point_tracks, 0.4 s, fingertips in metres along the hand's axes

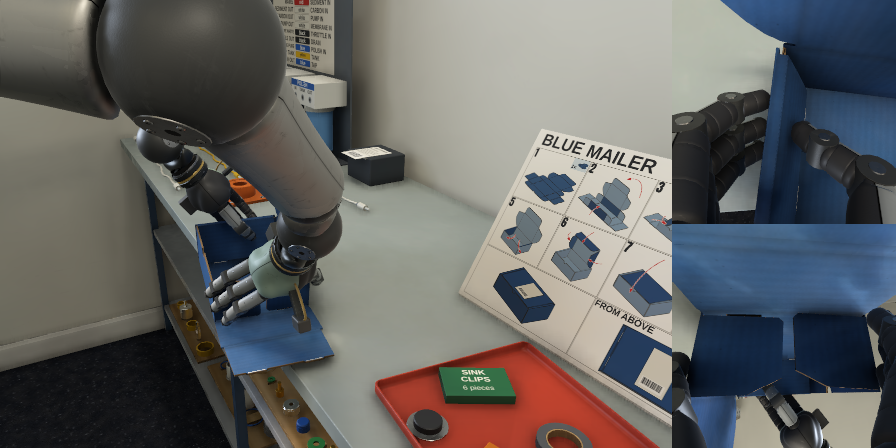R -105 105 836, -32 43 84, -88 20 -43, 126, tips 0 -84 140, 23 70 147, 0 80 144, -23 82 142. L -168 14 1040, 54 66 52, 37 37 -85, 16, tips 0 14 142, 23 -19 146, 0 -19 146, -23 -20 146. Base. Camera 1265, 0 -92 -39
0: (285.3, 262.1, 0.735)
1: (309.4, 279.9, 0.867)
2: (220.0, 303.9, 0.804)
3 thumb: (0.000, -0.084, 0.140)
4 index: (0.023, 0.070, 0.147)
5 middle: (0.000, 0.080, 0.144)
6 ring: (-0.023, 0.082, 0.142)
10: (204.7, 186.5, 0.977)
11: (249.0, 234.0, 1.024)
12: (244.6, 226.8, 1.055)
13 thumb: (0.000, 0.014, 0.142)
14 index: (0.023, -0.019, 0.146)
15 middle: (0.000, -0.019, 0.146)
16 ring: (-0.023, -0.020, 0.146)
base: (0.000, 0.000, 0.000)

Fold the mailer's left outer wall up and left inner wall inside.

0: (285.4, 262.1, 0.735)
1: (309.5, 279.8, 0.868)
2: (220.1, 303.9, 0.804)
3 thumb: (0.000, -0.081, 0.141)
4 index: (0.023, 0.080, 0.143)
5 middle: (0.000, 0.079, 0.144)
6 ring: (-0.023, 0.080, 0.143)
10: (205.0, 189.8, 0.979)
11: (249.3, 237.0, 1.026)
12: (244.9, 229.8, 1.057)
13 thumb: (0.000, 0.014, 0.141)
15 middle: (0.000, -0.020, 0.145)
